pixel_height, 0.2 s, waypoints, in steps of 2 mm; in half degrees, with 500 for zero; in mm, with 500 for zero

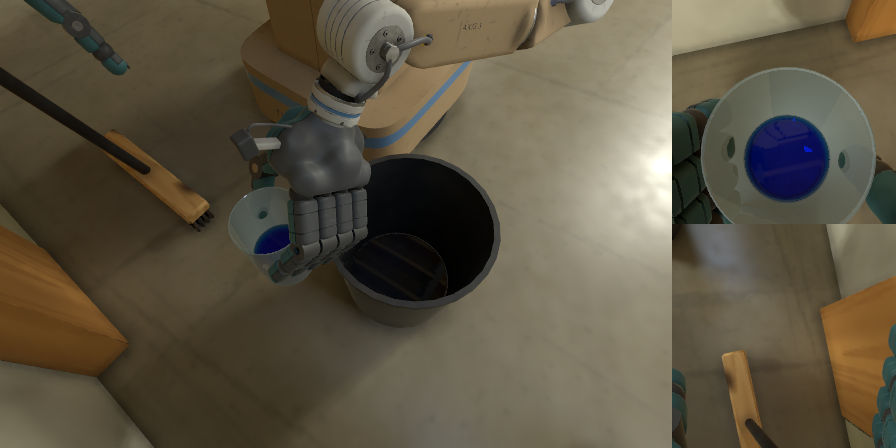R -433 337 427, 7 91 -40, -77 -20 -60, 156, tips 0 -96 181, 43 93 184, 14 93 184, -14 93 184, -43 93 184. L -101 455 234, -43 82 -38, -63 3 78, 84, tips 0 59 180, 43 -51 183, 14 -51 183, -14 -51 183, -43 -51 183. Camera 833, -6 88 47, 100 7 0

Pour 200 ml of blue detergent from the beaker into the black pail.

R041076248500500500500i500500500m500500500r500500500l500500500 L257245176501490504485t500478498i500509499m500510499r500509499l500509499
